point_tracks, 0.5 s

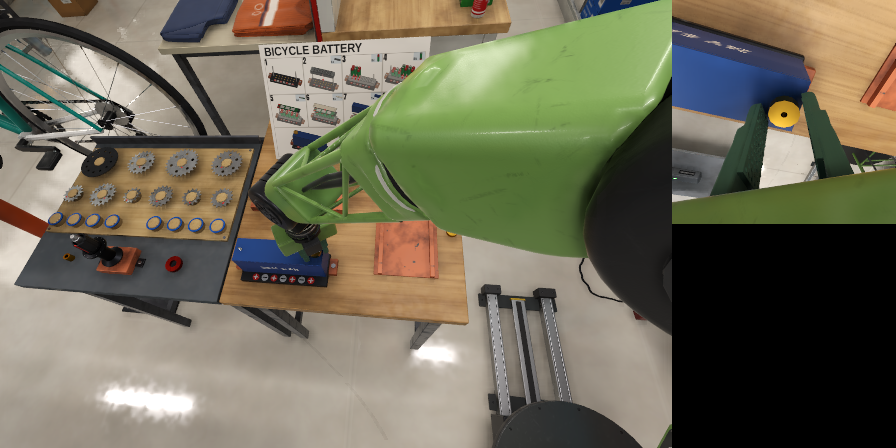R -45 65 696, 12 47 87, 91 -41 10, 34. Camera 727, -12 -47 -88
0: (303.2, 227.3, 0.591)
1: (303.4, 257.5, 0.693)
2: (325.8, 247.2, 0.698)

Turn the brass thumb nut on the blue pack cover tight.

0: (303.2, 227.2, 0.591)
1: (308.2, 256.1, 0.693)
2: (321.2, 248.4, 0.698)
